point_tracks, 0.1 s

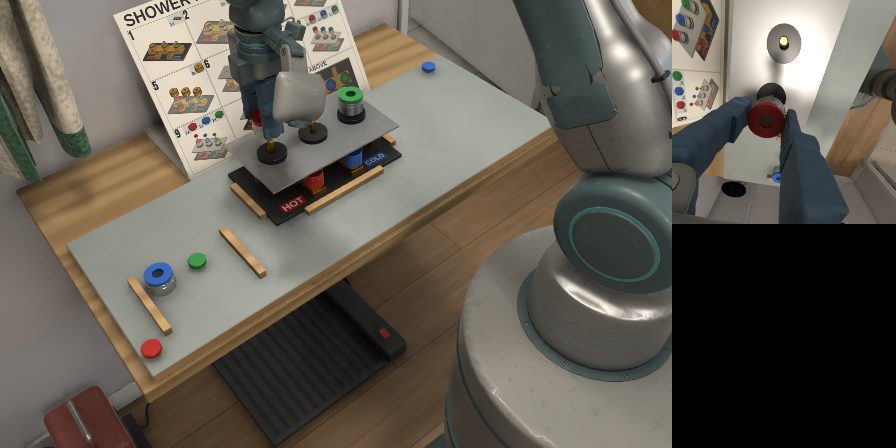R -99 -148 975, 3 69 72, 56 58 -58, 40. Camera 773, -4 -68 -73
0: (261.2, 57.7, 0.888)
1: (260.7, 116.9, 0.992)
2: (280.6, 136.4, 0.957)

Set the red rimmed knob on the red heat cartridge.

0: (265.2, 59.9, 0.895)
1: (265.7, 120.1, 0.996)
2: (283.6, 135.5, 0.968)
